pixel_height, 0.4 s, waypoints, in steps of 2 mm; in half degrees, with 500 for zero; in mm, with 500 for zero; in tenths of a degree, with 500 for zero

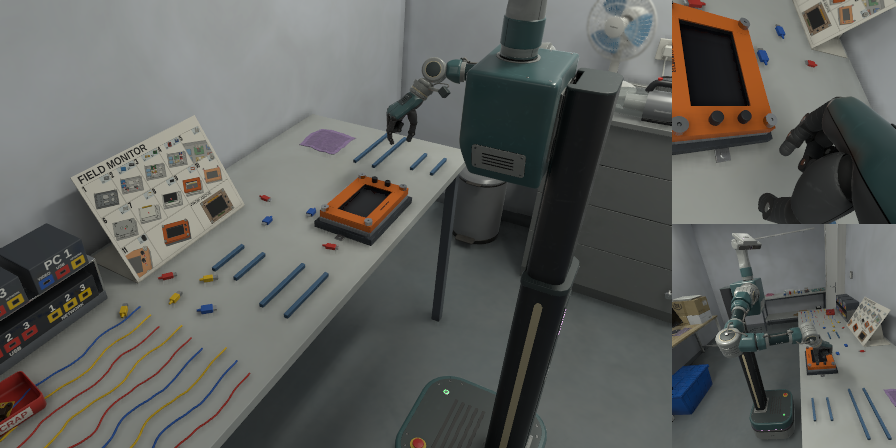R 183 750 1544, 0 100 0, -95 0 -31, 25, tips 15 19 125, 15 74 125, 6 44 74, -10 40 66, -21 39 60. Base. Camera 1715, -1 57 82, 100 2 0

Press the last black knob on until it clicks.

R402133486500500500499t500500500i500500500m500500500r500500500l500500500 B500500500
